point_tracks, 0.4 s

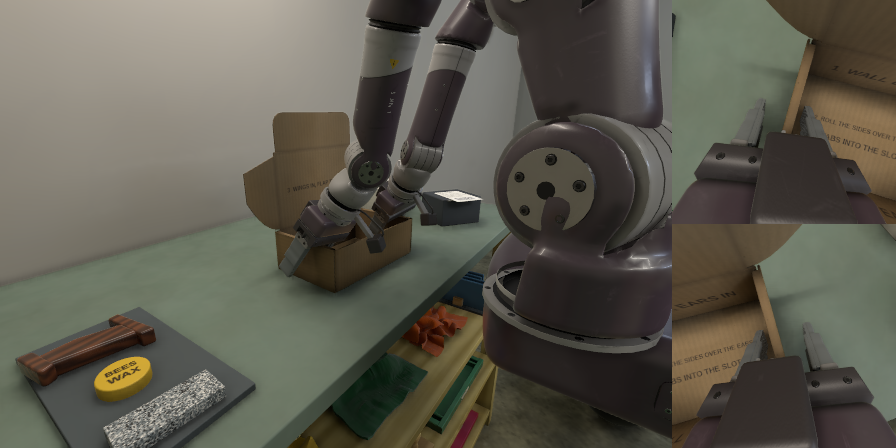R 108 13 797, -23 65 73, 75 -36 56, 52. L -65 73 617, -51 74 44, 59 -8 80, 52. Base. Camera 285, -2 -96 -30
0: (400.1, 192.2, 0.710)
1: (370.6, 234.5, 0.777)
2: (391.4, 223.0, 0.817)
10: (332.2, 213.3, 0.564)
11: (311.7, 259.7, 0.646)
12: (285.1, 266.5, 0.589)
base: (0.000, 0.000, 0.000)

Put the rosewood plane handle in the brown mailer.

0: (400.7, 177.3, 0.700)
1: (370.8, 221.5, 0.767)
2: (391.7, 210.5, 0.808)
10: (331.9, 195.2, 0.555)
11: (311.2, 244.6, 0.637)
12: (284.1, 250.1, 0.579)
